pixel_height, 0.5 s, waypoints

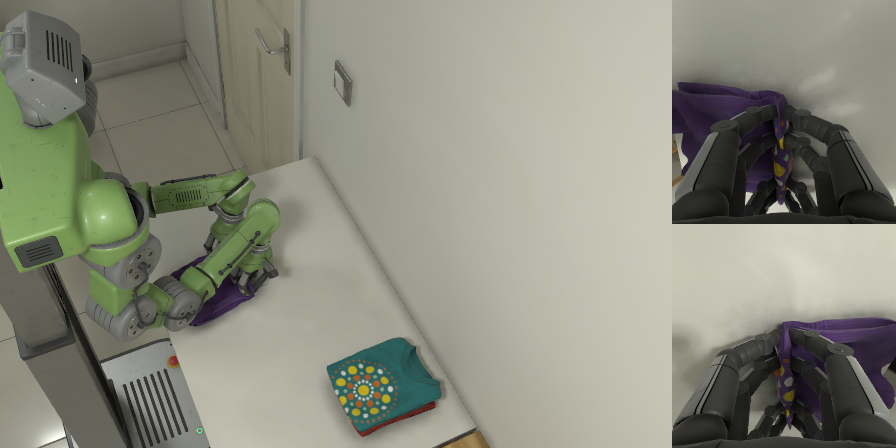R -155 1637 1044, -18 97 -15, -75 -23 -61, 3, tips 18 -8 146, 18 11 147, -18 10 147, -18 -9 146. L -228 1637 1133, -19 97 -15, 75 24 62, 3, tips 18 5 146, 18 -13 146, -18 -13 147, -18 5 147. Base. Camera 1658, 4 79 61, 100 -5 0

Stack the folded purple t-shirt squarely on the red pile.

R247281035500500500497t500530481i500456470m500460471r500541471 L221252035500500500497t500472482i500540473m500543470r500460469 B500500500
